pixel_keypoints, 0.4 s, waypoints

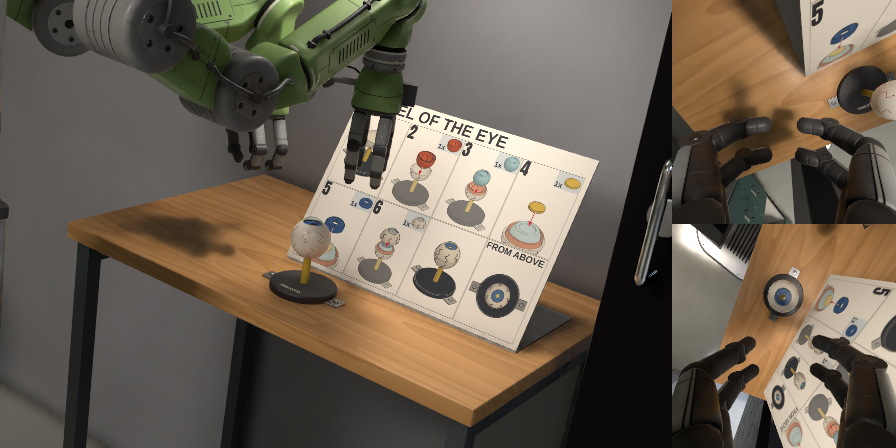R 44 -79 1617, -15 93 34, 15 -32 94, 62, tips 19 -39 146, 18 39 146, -18 39 146, -18 -39 147. L -131 -90 1768, -14 93 34, 44 36 -82, 24, tips 19 20 131, 18 -20 131, -18 -20 130, -18 20 131. Base. Camera 667, 14 -93 -33

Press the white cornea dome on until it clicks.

R545296500529427498535404501t500500500i500500500m500501500r500500500 L426304500423421499412406501t500501500i500500501m500499501r500500500 B500500500
